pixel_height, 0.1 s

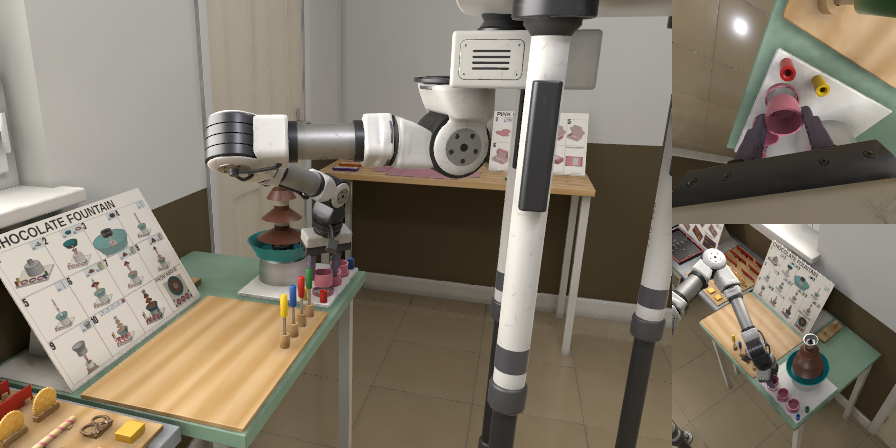R -31 498 1231, -9 97 24, -93 1 -37, 47. Base. Camera 562, 0 29 96, 100 0 0

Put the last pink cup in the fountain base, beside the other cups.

R322275055500500500488
